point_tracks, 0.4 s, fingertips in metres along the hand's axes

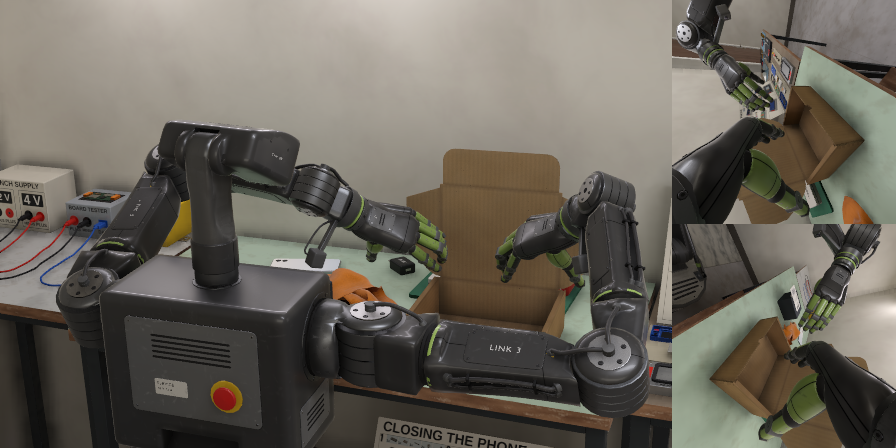R 327 85 1677, 22 61 76, -93 -9 35, 96, tips 15 -13 123, 21 105 125, 4 106 125, -12 107 121, -28 104 102. L 115 60 1754, 28 45 85, -93 -9 35, 96, tips 15 12 123, 21 -102 126, 4 -106 125, -13 -107 122, -28 -104 103. Base. Camera 1607, -3 -94 -33
0: (534.4, 230.6, 1.586)
1: (577.3, 280.2, 1.657)
2: (504.4, 272.3, 1.697)
3 thumb: (0.015, -0.013, 0.123)
4 index: (0.021, 0.105, 0.125)
5 middle: (0.004, 0.106, 0.125)
6 ring: (-0.012, 0.107, 0.121)
7 little: (-0.028, 0.104, 0.102)
10: (387.2, 227.0, 1.652)
11: (371.2, 255.7, 1.775)
12: (437.7, 262.6, 1.734)
13 thumb: (0.015, 0.012, 0.123)
14 index: (0.021, -0.102, 0.126)
15 middle: (0.004, -0.106, 0.125)
16 ring: (-0.013, -0.107, 0.122)
17 little: (-0.028, -0.104, 0.103)
base: (0.000, 0.000, 0.000)

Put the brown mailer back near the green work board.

0: (534.1, 230.2, 1.583)
1: (576.9, 280.1, 1.654)
2: (503.9, 272.2, 1.694)
3 thumb: (0.016, -0.012, 0.122)
4 index: (0.021, 0.106, 0.124)
10: (386.6, 227.0, 1.649)
11: (370.5, 255.8, 1.772)
12: (437.1, 262.9, 1.731)
13 thumb: (0.015, 0.013, 0.123)
14 index: (0.021, -0.106, 0.124)
15 middle: (0.004, -0.107, 0.126)
